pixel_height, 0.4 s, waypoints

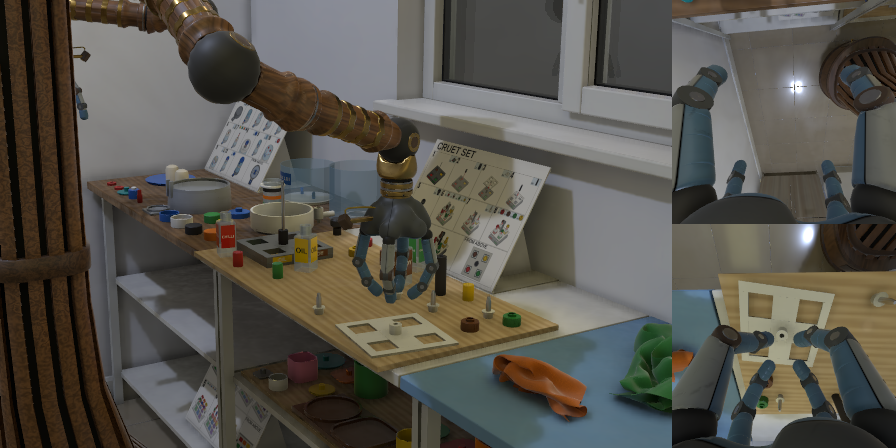R 109 593 1798, 0 100 1, 27 -1 96, 47, tips 0 -33 179, 33 0 179, 0 33 179, -33 0 179. L -771 388 2685, 0 100 0, 94 0 -33, 195, tips 0 110 179, 110 0 179, 0 -110 179, -110 0 179. Base. Camera 698, 0 25 97, 100 0 0

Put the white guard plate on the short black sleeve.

R394292097499500500501t500501500i500500500m500500500r500500500 L047111310500500500500 B500500500
